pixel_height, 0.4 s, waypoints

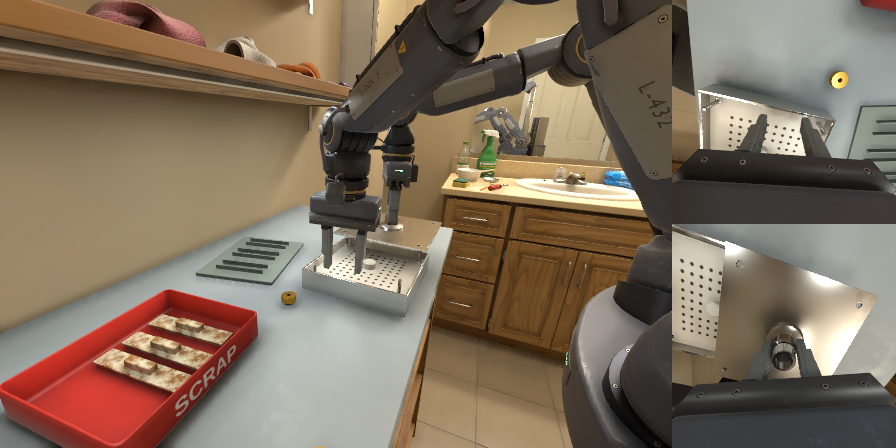R 132 197 672, 0 100 0, 7 0 100, 31. L 20 237 498, 0 100 1, -95 -1 30, 45. Base. Camera 301, 1 31 95, 100 -3 0

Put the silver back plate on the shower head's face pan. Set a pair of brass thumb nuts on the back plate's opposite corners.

R375225105500500500489 L303271057500407499491 B500500500
